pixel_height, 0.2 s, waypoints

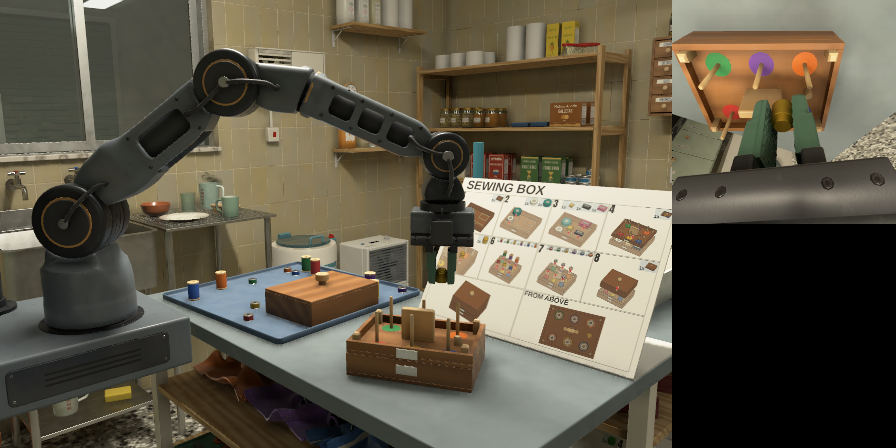R 162 238 895, 0 100 0, 98 1 -19, 18. Base. Camera 381, 0 17 99, 100 2 0

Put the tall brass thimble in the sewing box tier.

R453296116500514499496 B500500500
